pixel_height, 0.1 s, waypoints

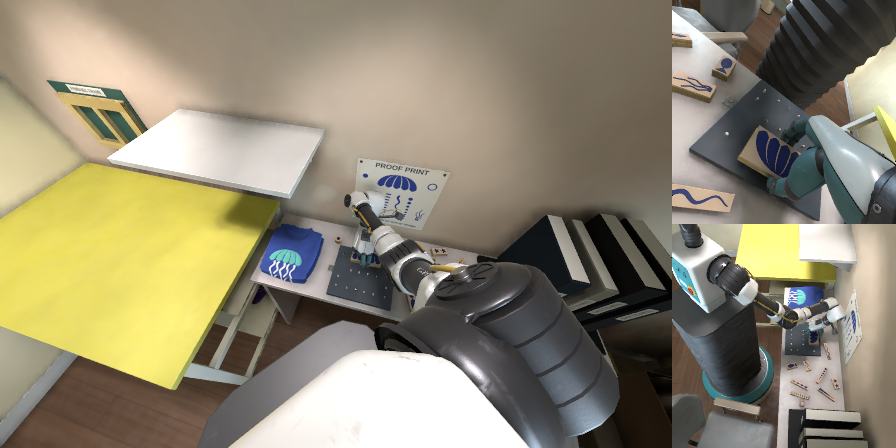R 120 763 434, 3 100 -1, -25 0 -97, 51, tips 15 13 124, 24 79 125, 7 79 125, -10 43 56, -22 41 51. Base. Head -34 52. Camera 806, 0 79 61, 100 0 0

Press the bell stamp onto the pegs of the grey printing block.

R365257030500500500486t501518498i500491499m499492499r500499500l500500500 B500500500 E501500
